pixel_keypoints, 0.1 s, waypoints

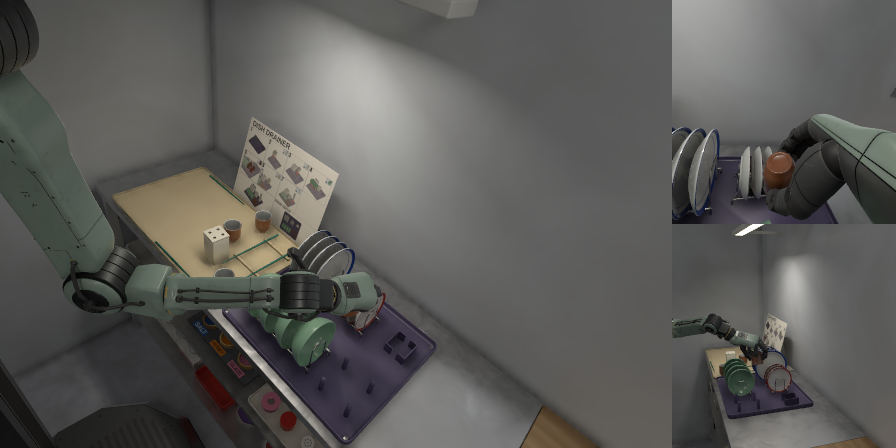R 31 176 950, -8 42 91, 96 -21 18, 47, tips 20 22 149, 31 87 150, 8 88 150, -13 52 67. Base. Camera 1729, 16 -76 -63

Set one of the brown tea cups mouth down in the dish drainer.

R530670493508667504530668498t501511499i499495499m500494499r500500500 B500500500
